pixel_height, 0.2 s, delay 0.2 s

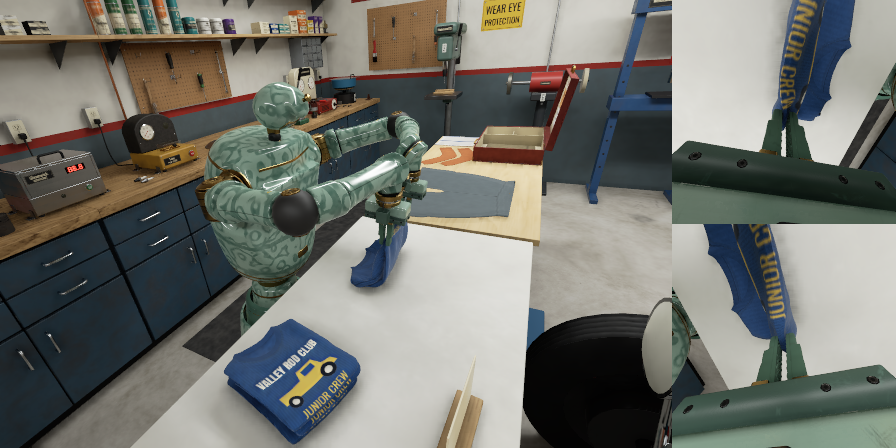R 98 476 820, -6 99 9, 88 10 -47, 8. L 173 477 963, -11 99 -1, -88 -9 47, 7. Base. Camera 631, -4 45 89, 100 8 0

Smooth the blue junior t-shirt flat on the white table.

R394250127503500505501 L410224126502499505501 B500500500
